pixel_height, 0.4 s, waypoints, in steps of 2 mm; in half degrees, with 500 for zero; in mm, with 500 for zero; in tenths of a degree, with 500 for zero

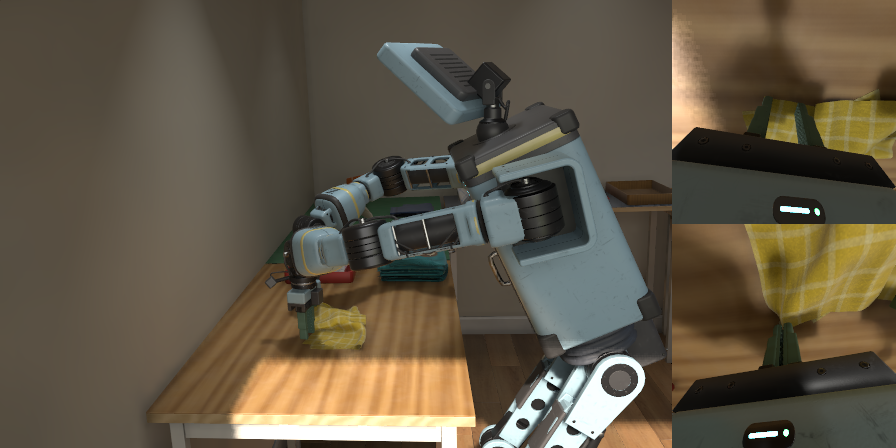R -99 610 1725, -1 100 0, -3 0 -100, 2. L -110 627 1552, 0 100 0, 34 0 94, 33. Base. Camera 1430, -1 22 98, 100 6 0

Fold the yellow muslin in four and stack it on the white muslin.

R312300410500500500499 L306335395 B500500500
